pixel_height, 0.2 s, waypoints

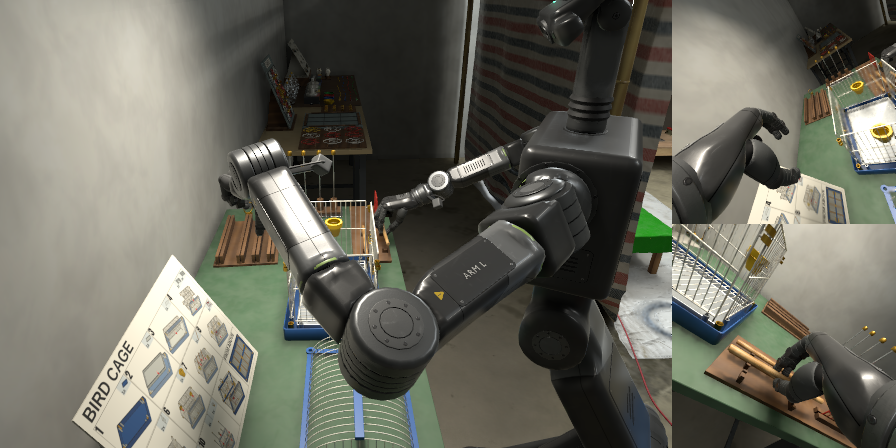R 131 689 1353, -39 92 0, -92 -39 -1, 5, tips 15 32 124, 25 52 125, 6 53 125, -10 41 57, -21 41 52. L -157 375 804, -12 94 32, 33 35 -88, 55, tips 15 -12 124, 24 -82 125, 6 -82 126, -10 -40 66, -21 -39 60. Base. Camera 752, -1 44 90, 100 2 0

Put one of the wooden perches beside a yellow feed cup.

R382222084499499500495t501510497i498494498m500495498r500501499l500500500 L254214377499499500501t500500500i500500500m500500500r500499499l500500500 B500500500
